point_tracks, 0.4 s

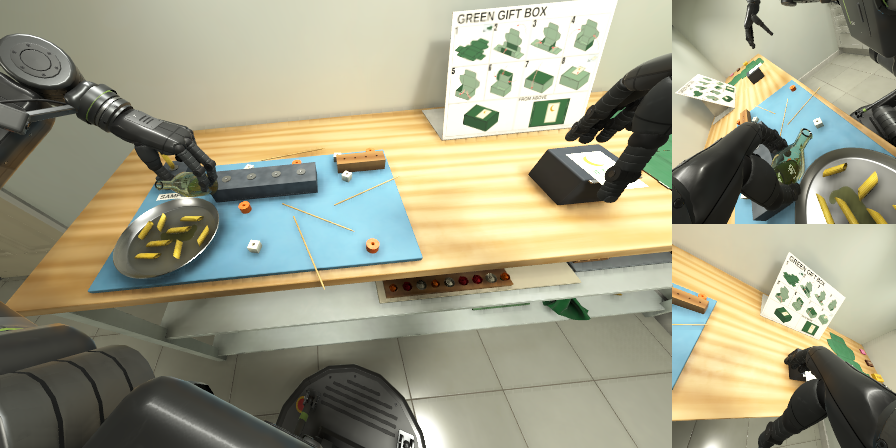R 312 -79 271, 6 62 79, 34 -75 57, 96, tips 15 -12 123, 21 106 124, 4 106 125, -13 107 122, -28 104 102. L -282 -78 440, 13 68 72, -99 8 9, 41, tips 15 -17 124, 24 -72 125, 6 -74 126, -10 -43 56, -22 -42 51. Base. Head 20 43. Camera 396, -6 -62 -79
0: (721.9, 28.7, 0.177)
1: (610.2, 189.3, 0.238)
2: (579.5, 132.3, 0.304)
3: (0.015, -0.012, 0.123)
4: (0.021, 0.106, 0.124)
5: (0.004, 0.106, 0.125)
6: (-0.013, 0.107, 0.122)
7: (-0.028, 0.104, 0.102)
10: (146.9, 121.4, 0.353)
11: (177.1, 184.7, 0.442)
12: (206.0, 181.6, 0.437)
13: (0.015, -0.017, 0.124)
14: (0.024, -0.072, 0.125)
15: (0.006, -0.074, 0.126)
16: (-0.010, -0.043, 0.056)
17: (-0.022, -0.042, 0.051)
base: (0.000, 0.000, 0.000)
head: (0.349, 0.750)

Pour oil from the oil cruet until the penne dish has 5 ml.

0: (722.4, 28.9, 0.177)
1: (610.3, 189.4, 0.238)
2: (579.7, 132.4, 0.304)
10: (155.8, 121.3, 0.355)
11: (192.4, 190.4, 0.425)
12: (214.6, 182.4, 0.422)
13: (0.016, -0.039, 0.119)
14: (0.023, -0.061, 0.123)
15: (0.006, -0.064, 0.123)
16: (-0.010, -0.044, 0.056)
